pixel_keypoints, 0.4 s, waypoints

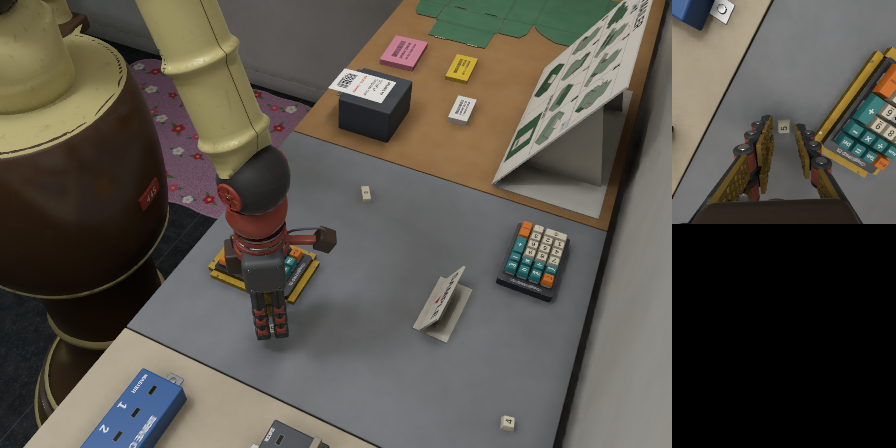R -94 135 877, -1 67 74, -14 -73 66, 27. Base. Camera 779, 0 -67 -74

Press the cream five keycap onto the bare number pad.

R429565506437661505435620505 B500500500
